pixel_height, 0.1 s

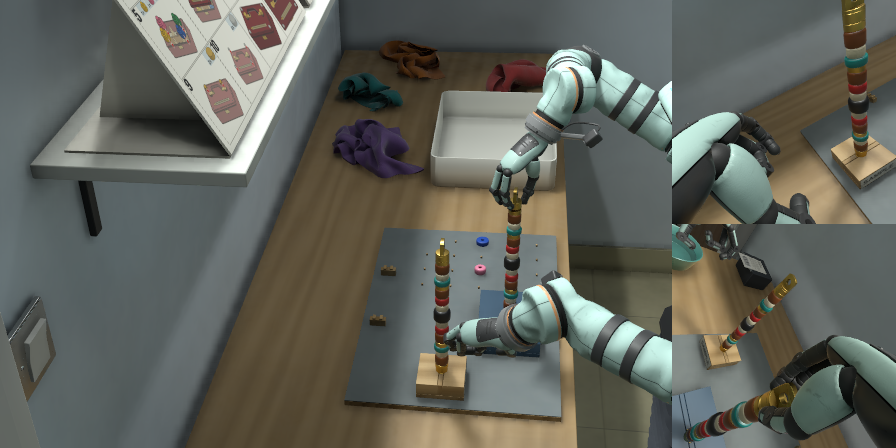R 257 888 1436, 0 100 0, -93 0 -38, 16, tips 13 24 104, 18 53 105, 4 53 105. L 165 980 1158, 8 91 42, 98 0 -19, 29, tips 13 -11 91, 13 -68 91, 5 -37 62. Base. Camera 1176, -3 54 84, 100 5 0

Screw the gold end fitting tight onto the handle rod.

R514200289500539500485t501509498i500497499m500497499 L480352196500500500499t500500500i500500500m500500500 B500500500
